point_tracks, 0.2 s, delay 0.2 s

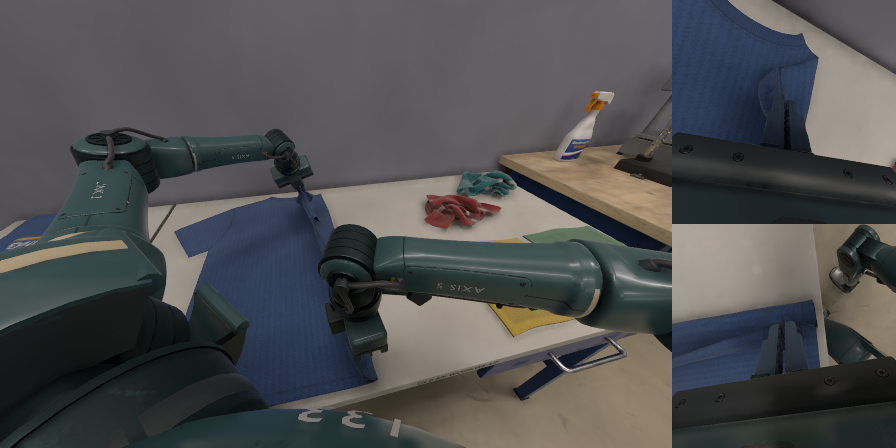R 46 200 385, 14 77 62, 22 59 -78, 5. L -118 -120 746, 11 35 93, 92 -38 4, 3. Base. Head 37 37. Camera 1284, 0 -80 -60
0: (355.5, 300.1, 0.311)
1: (359.4, 332.0, 0.395)
2: (364.0, 346.6, 0.375)
10: (288.7, 165.8, 0.634)
11: (302.7, 185.8, 0.746)
12: (296.3, 188.4, 0.745)
base: (0.000, 0.000, 0.000)
head: (0.649, 0.649)

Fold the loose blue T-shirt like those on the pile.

0: (333.7, 310.9, 0.314)
1: (345.6, 338.7, 0.400)
2: (349.6, 354.2, 0.379)
10: (273.8, 180.7, 0.652)
11: (290.0, 198.1, 0.764)
12: (284.7, 200.8, 0.762)
